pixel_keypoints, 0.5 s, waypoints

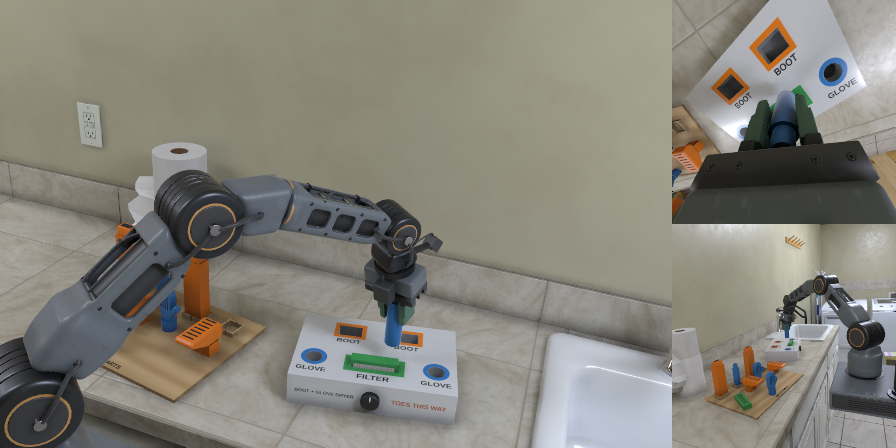R 110 154 1196, 9 80 60, 81 29 -51, 29. Base. Camera 809, 6 -90 -42

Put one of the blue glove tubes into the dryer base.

R604582480595653479613665483 B500500500
